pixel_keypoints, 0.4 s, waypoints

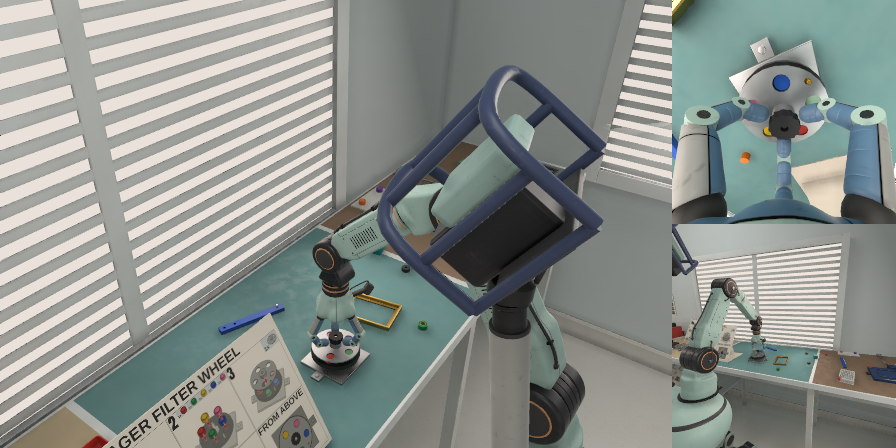R -1 270 1369, 0 85 53, 4 53 -85, 38, tips 0 -27 133, 23 13 133, -23 13 133. Base. Camera 1017, 1 -85 -53

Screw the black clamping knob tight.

R499611500492663494505680506t500505500i496498500m505497500 B500500500
